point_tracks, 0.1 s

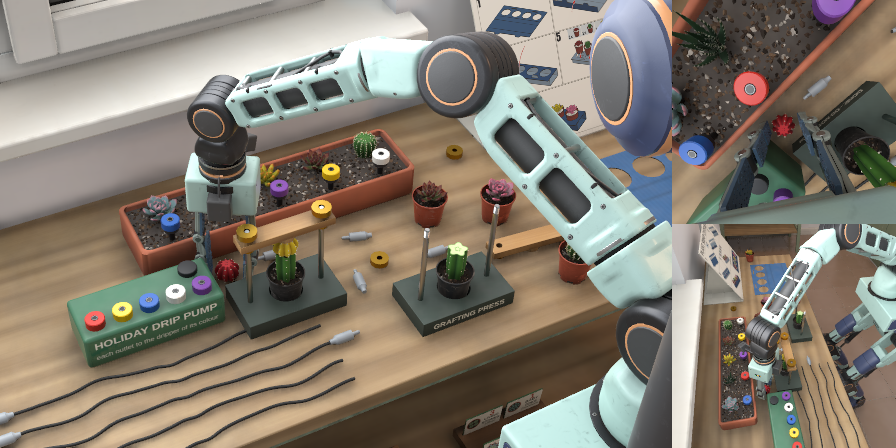R -158 57 1627, -3 73 68, 100 6 -2, 46. Base. Camera 1183, 2 -73 -68
0: (223.4, 200.6, 1.545)
1: (203.7, 260.6, 1.627)
2: (249.3, 263.5, 1.626)
base: (0.000, 0.000, 0.000)

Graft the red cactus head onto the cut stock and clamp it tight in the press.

0: (223.5, 200.6, 1.545)
1: (208.5, 260.9, 1.627)
2: (244.5, 263.2, 1.626)
